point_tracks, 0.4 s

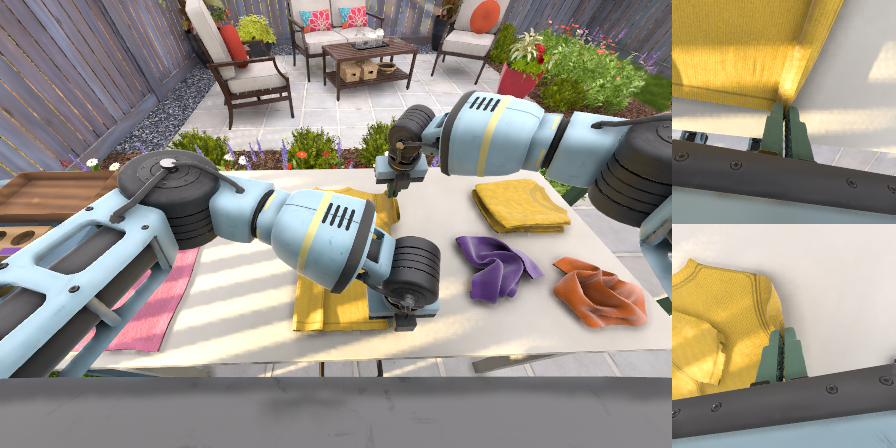R 153 -85 620, 4 44 90, 100 -5 -2, 4. L 118 191 465, 9 62 78, 100 -6 -6, 5. Base. Head 0 52. Camera 1303, 0 -62 -78
0: (401.0, 161.5, 0.513)
1: (387.0, 191.9, 0.621)
2: (395.8, 191.4, 0.620)
10: (401.3, 294.7, 0.372)
11: (399.2, 316.5, 0.465)
12: (386.9, 317.0, 0.466)
base: (0.000, 0.000, 0.000)
head: (-0.001, 0.899)

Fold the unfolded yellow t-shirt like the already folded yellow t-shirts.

0: (382.9, 153.6, 0.492)
1: (373.5, 185.4, 0.601)
2: (383.3, 184.7, 0.600)
10: (387.0, 294.1, 0.367)
11: (393.4, 315.8, 0.458)
12: (380.2, 316.6, 0.462)
head: (0.001, 0.898)
